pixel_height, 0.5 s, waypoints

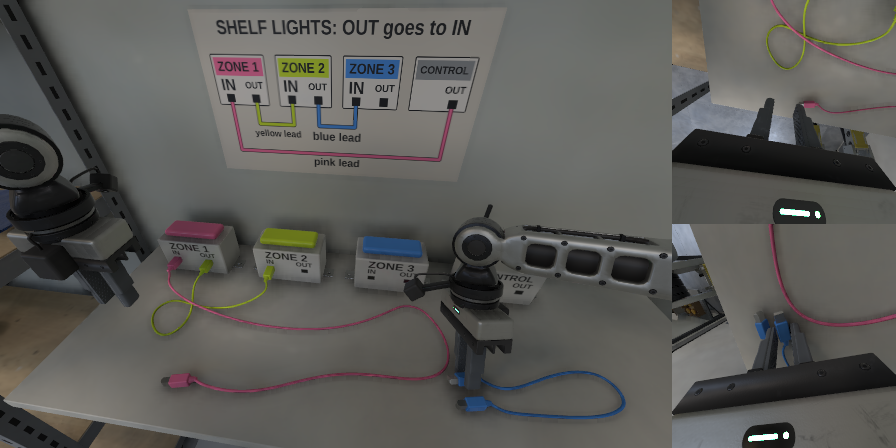R 201 432 205, 2 91 -42, -5 42 91, 20. L -310 307 253, 0 100 0, 99 0 -14, 28. Base. Head -3 36. Camera 451, 0 59 81, 100 0 0

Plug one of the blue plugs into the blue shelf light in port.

R468370026501505500481 L115293144 B500500500
